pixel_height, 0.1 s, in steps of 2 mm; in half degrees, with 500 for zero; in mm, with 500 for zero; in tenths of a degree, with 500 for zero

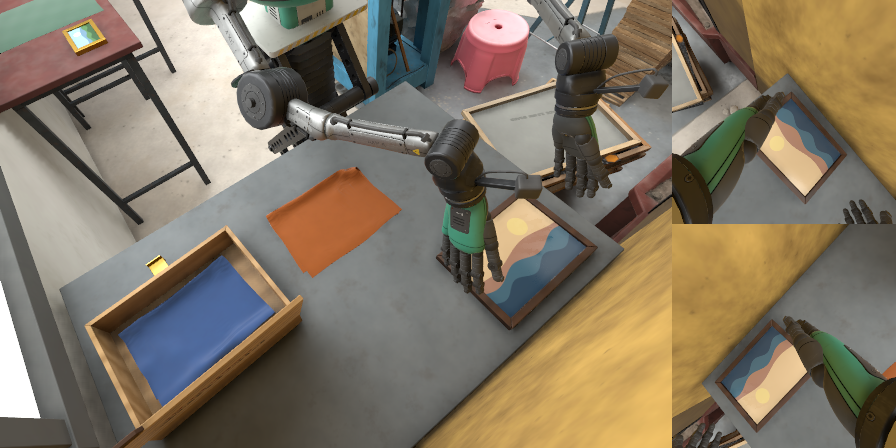R 245 574 289, 71 65 26, -32 63 -71, 29, tips 56 104 74, 26 143 97, 4 153 102, -18 145 98, -40 123 85. L 359 574 374, -43 63 -64, -76 -64 -12, 29, tips 56 -104 74, 27 -143 97, 5 -153 102, -18 -145 97, -40 -123 85. Base. Camera 1537, -5 87 49, 100 6 0

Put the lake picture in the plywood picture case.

R508245472504509498501t500500500i500501499m500500500r500500500l500500500 L562201473499492504501t500500500i500500501m500500500r500500500l500501500 B500500500
